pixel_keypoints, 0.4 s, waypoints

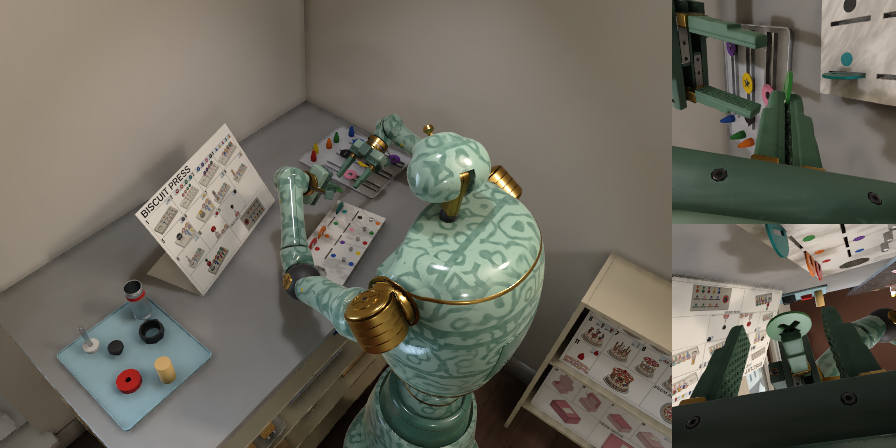R 39 -139 1627, -63 77 -11, 71 52 -46, 60. L -8 -110 1588, 56 2 83, -50 80 32, 2. Base. Camera 1215, 2 -68 -73

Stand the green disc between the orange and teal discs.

R540379482513422506534440510 L477430492493455492497452494 B500500500
